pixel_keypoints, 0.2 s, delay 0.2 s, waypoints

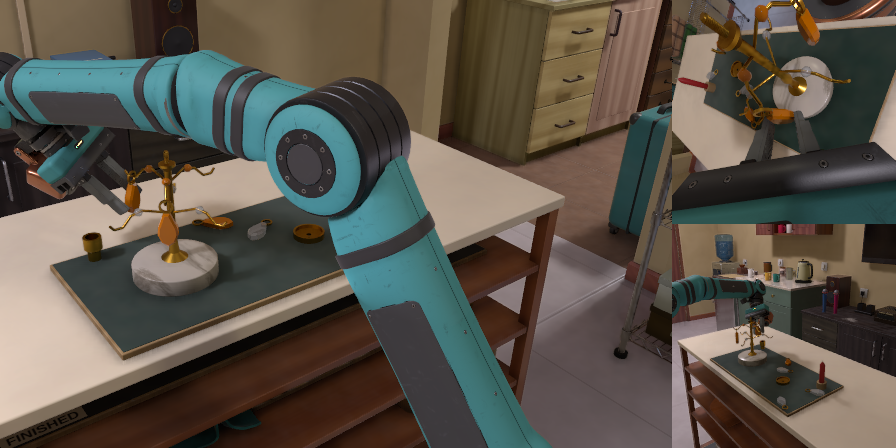R -321 -40 1099, 63 65 43, -33 73 -60, 29. Camera 615, 3 -88 -47

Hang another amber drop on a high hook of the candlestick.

R229383503299448499285478502
